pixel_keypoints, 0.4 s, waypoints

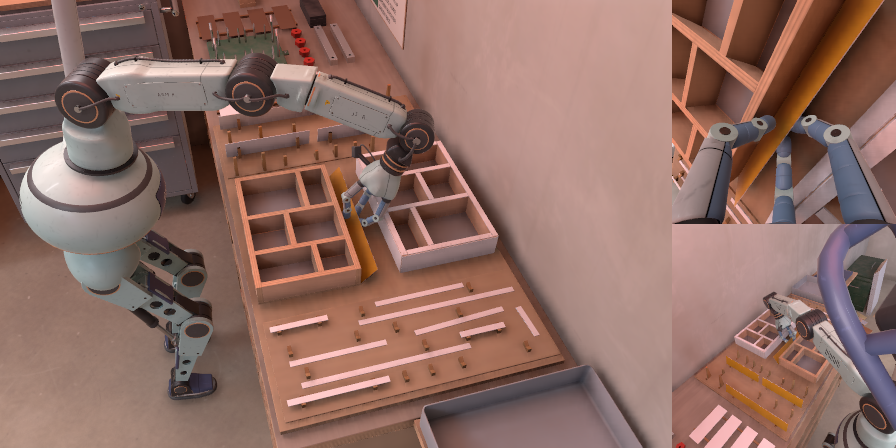R 45 -20 1455, -49 68 54, 84 21 50, 18, tips 0 -19 147, 13 8 146, -14 8 146. Base. Camera 1079, 0 -70 -72

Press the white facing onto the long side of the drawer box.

R547427499513481499524486497t500504500i501500500m500500500 B500500500
